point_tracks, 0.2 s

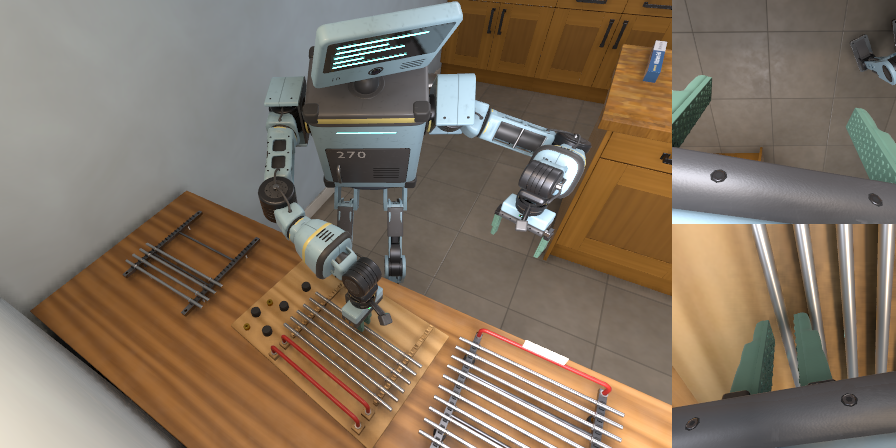R 74 267 1014, 7 70 71, -65 58 -50, 18. L 475 44 994, 7 69 72, -69 -48 54, 110. Base. Camera 1754, -8 -70 -71
0: (361.5, 297.4, 0.929)
1: (366.6, 317.2, 1.024)
2: (358.0, 327.1, 1.005)
10: (528.2, 206.5, 0.908)
11: (492.2, 227.5, 1.029)
12: (539.1, 252.3, 0.959)
base: (0.000, 0.000, 0.000)

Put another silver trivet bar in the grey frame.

0: (361.6, 299.4, 0.936)
1: (366.7, 319.1, 1.031)
2: (358.2, 329.0, 1.012)
